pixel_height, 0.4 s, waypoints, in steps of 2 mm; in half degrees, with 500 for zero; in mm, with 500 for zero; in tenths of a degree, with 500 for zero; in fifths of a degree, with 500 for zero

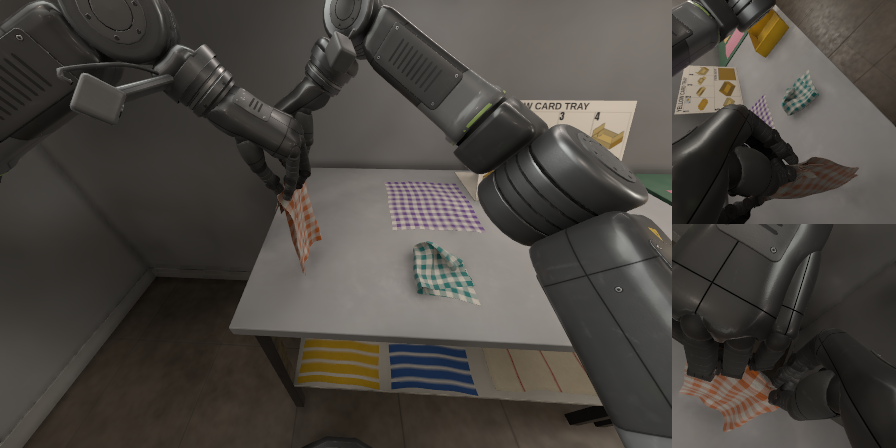R -76 190 381, 1 100 -1, -100 1 5, 0, tips 16 38 125, 22 54 127, 8 53 127, -12 47 122, -27 49 109. L -81 187 292, 1 98 20, -100 0 5, 0, tips 13 -39 125, 22 -52 126, 3 -53 126, -13 -47 122, -27 -49 109. Base. Head 3 32. Camera 1274, 0 66 75, 100 1 0

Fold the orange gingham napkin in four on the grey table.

Rt504541478i498476489m498486493r500500500l500500500 L283189543t507460478i497522489m503512493r500500500l500500500 B500500500
